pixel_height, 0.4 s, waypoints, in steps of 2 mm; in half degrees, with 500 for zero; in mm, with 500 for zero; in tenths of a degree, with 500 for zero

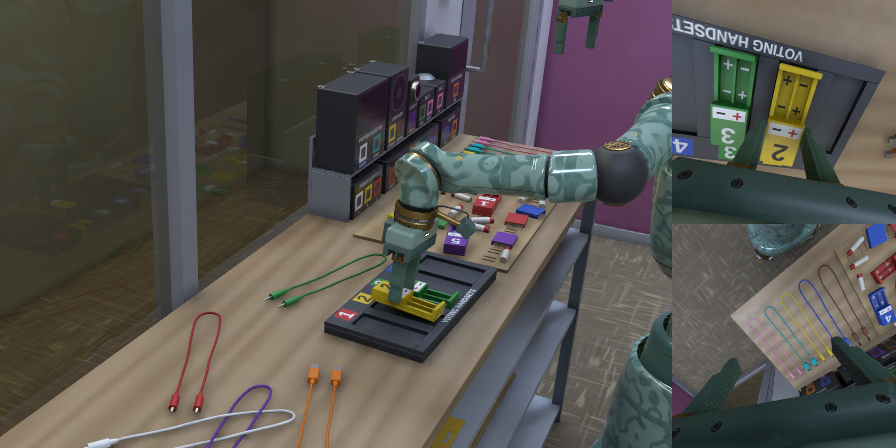R 575 445 2094, 0 100 0, -76 0 -65, 110. L 137 698 1329, -10 99 -4, -48 -9 -87, 41. Base. Camera 1555, 2 40 92, 100 -4 0

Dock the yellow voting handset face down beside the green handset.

R574045555 L402291426500500500492 B500500500
